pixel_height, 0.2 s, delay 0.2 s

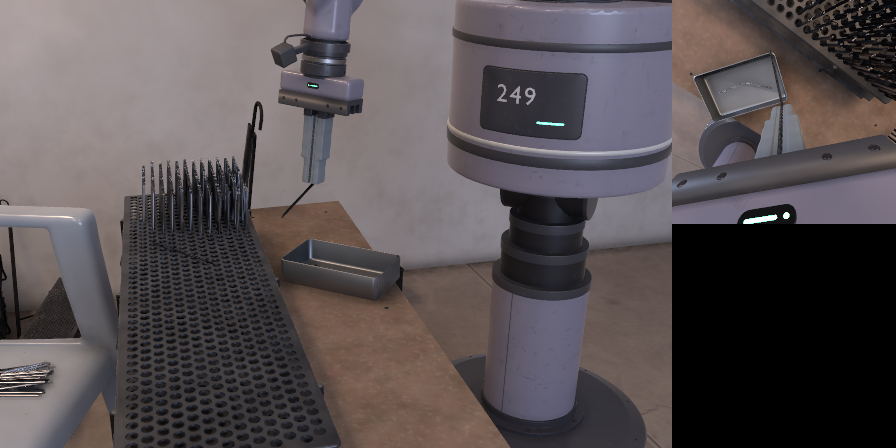R -31 326 1072, -9 99 -4, -87 -6 49, 2. Camera 465, 0 35 94, 100 0 0

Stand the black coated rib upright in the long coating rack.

R305158167517469498498
